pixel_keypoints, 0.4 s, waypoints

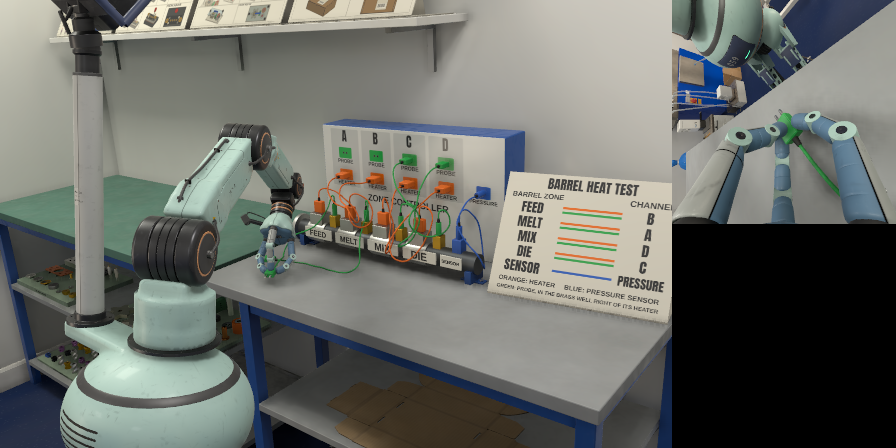R -163 110 1695, -11 85 -51, 18 53 83, 12, tips 0 -4 145, 18 8 146, -16 7 146. Base. Camera 1443, -7 -95 -30

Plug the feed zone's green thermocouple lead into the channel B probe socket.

R442498499435556502437561496t500511493i476491487m524490486
